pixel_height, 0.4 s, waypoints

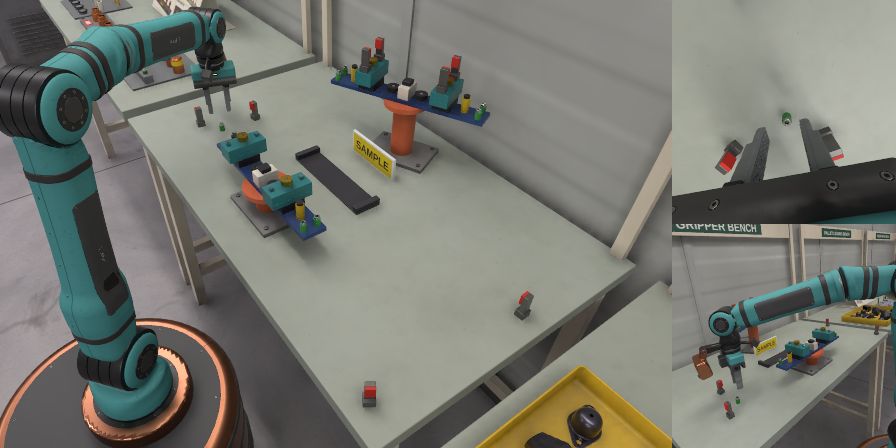R -323 707 1255, 0 100 -1, -96 0 -29, 37. Base. Camera 787, 0 67 74, 100 0 0

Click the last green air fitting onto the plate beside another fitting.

R221124018501494500500 B500500500
